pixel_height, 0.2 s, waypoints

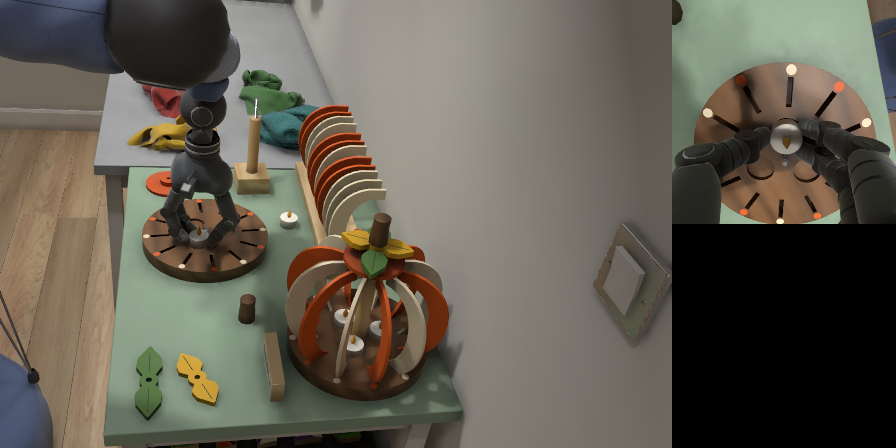R -153 782 1049, 0 100 0, -97 0 24, 26, tips 0 -25 176, 15 25 178, -15 23 178. Base. Camera 830, 8 57 82, 99 -13 0

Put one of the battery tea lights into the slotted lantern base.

R199230055500500500486t500513495i500489497m500490497 B500500500
